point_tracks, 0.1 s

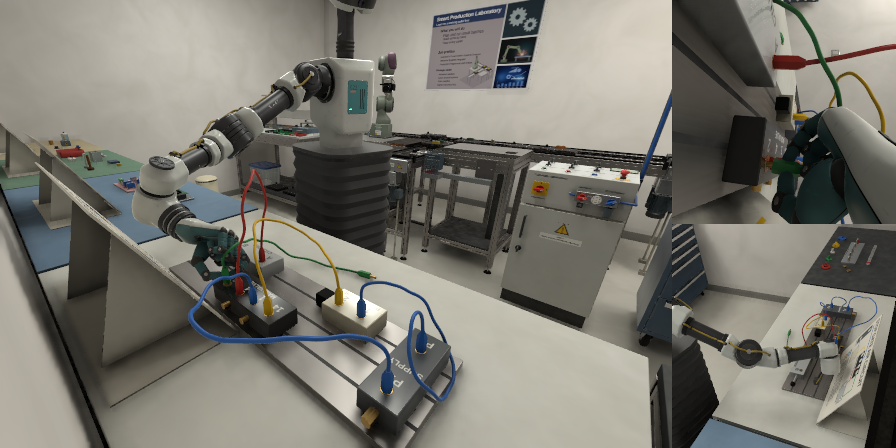R -210 108 588, 32 85 -41, 94 -24 23, 0, tips 15 38 105, 18 60 108, 7 44 64, -10 41 57, -22 40 52. Base. Camera 385, 0 -92 -38
0: (214.4, 225.7, 0.638)
1: (218.9, 281.5, 0.586)
2: (229.7, 278.5, 0.590)
3: (0.015, 0.038, 0.105)
4: (0.018, 0.060, 0.108)
5: (0.007, 0.044, 0.064)
6: (-0.010, 0.041, 0.057)
7: (-0.022, 0.040, 0.052)
base: (0.000, 0.000, 0.000)

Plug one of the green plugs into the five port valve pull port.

0: (216.0, 230.2, 0.642)
1: (221.0, 286.1, 0.592)
2: (231.7, 283.0, 0.596)
3: (0.022, 0.061, 0.088)
4: (0.024, 0.035, 0.090)
5: (0.007, 0.045, 0.062)
6: (-0.011, 0.041, 0.056)
7: (-0.022, 0.041, 0.051)
